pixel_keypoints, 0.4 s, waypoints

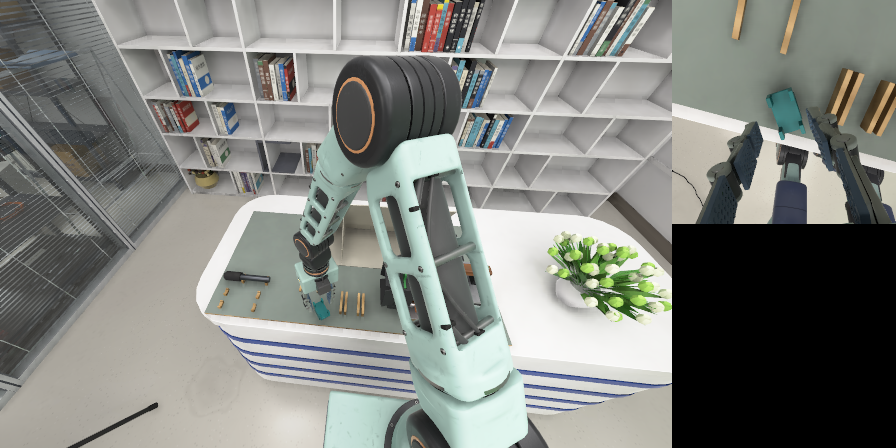R -48 228 749, 0 70 72, 90 -31 30, 52. Base. Camera 787, 0 -70 -72

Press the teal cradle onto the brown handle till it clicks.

R483596560474633552495617554 B500500500
